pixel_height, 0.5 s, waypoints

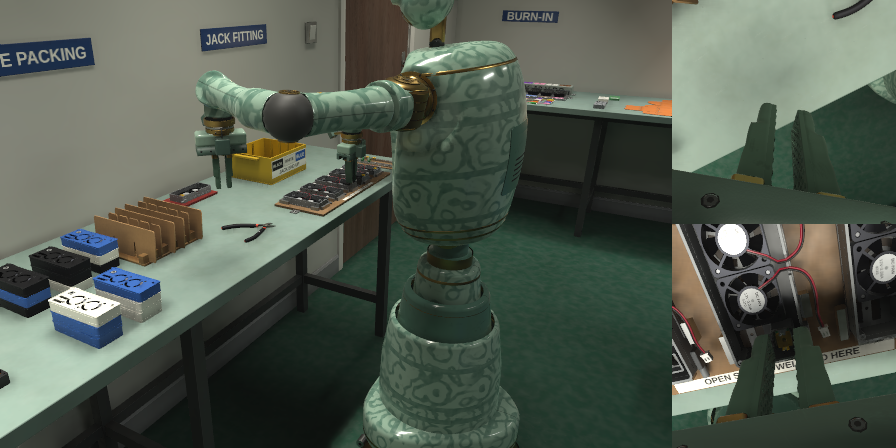R 52 564 1746, 0 100 1, 50 -1 86, 16. L -260 414 1243, -1 100 0, 96 1 29, 13. Base. Camera 607, 0 38 92, 100 0 0

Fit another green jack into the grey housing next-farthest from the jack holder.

R356160073500442500500 L223181193 B500500500
